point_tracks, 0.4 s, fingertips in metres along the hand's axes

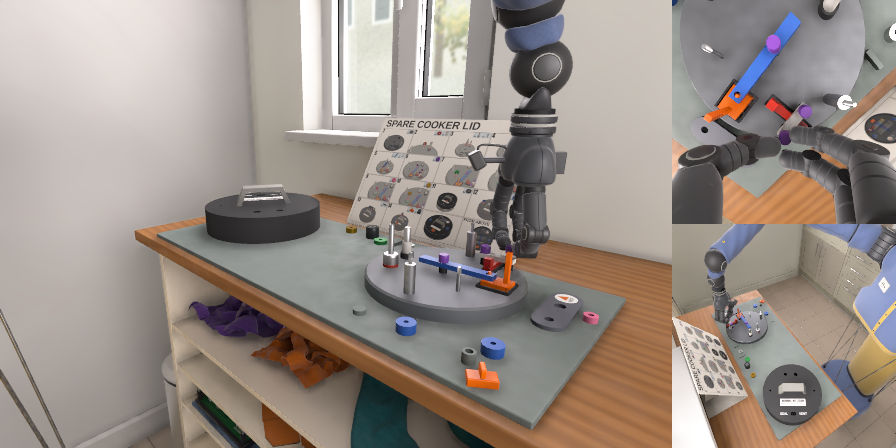R 278 42 640, 1 95 30, 10 -30 95, 3, tips 0 -15 158, 15 15 160, -15 5 159. Base. Camera 278, -1 -96 -27
0: (525.3, 173.0, 0.604)
1: (517.6, 252.8, 0.629)
2: (513.0, 247.4, 0.651)
3 thumb: (0.000, -0.015, 0.158)
4 index: (0.015, 0.015, 0.160)
5 middle: (-0.015, 0.005, 0.159)
base: (0.000, 0.000, 0.000)

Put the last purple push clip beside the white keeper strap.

0: (524.8, 177.1, 0.605)
1: (517.0, 256.2, 0.632)
2: (513.0, 251.4, 0.651)
3 thumb: (0.000, -0.012, 0.156)
4 index: (0.015, 0.011, 0.158)
